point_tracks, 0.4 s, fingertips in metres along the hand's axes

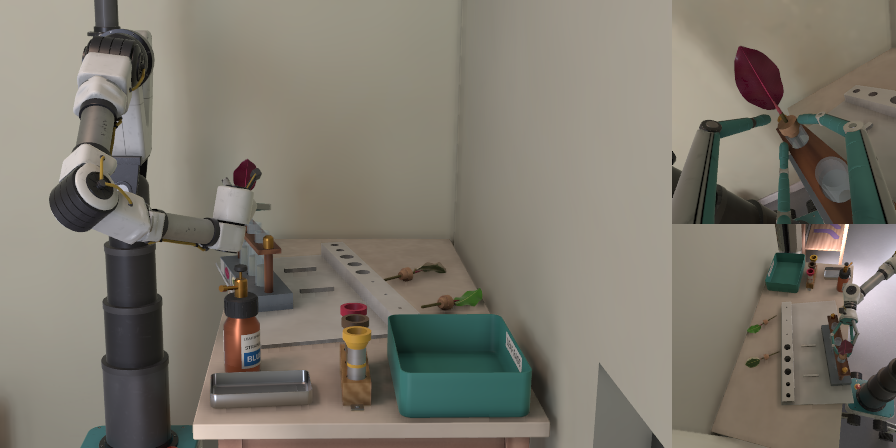R -225 -39 2351, -4 1 100, 49 87 1, 47, tips 0 -30 200, 26 15 199, -26 15 200. Base. Camera 705, 0 -97 -24
0: (237.8, 205.1, 2.231)
1: (234.0, 194.2, 2.350)
2: (247.8, 218.8, 2.351)
3 thumb: (0.000, -0.030, 0.200)
4 index: (0.026, 0.015, 0.199)
5 middle: (-0.026, 0.015, 0.200)
base: (0.000, 0.000, 0.000)

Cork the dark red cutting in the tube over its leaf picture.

0: (239.9, 189.6, 2.226)
1: (231.7, 196.0, 2.346)
2: (246.8, 218.6, 2.332)
4 index: (0.027, 0.015, 0.199)
5 middle: (-0.027, 0.015, 0.200)
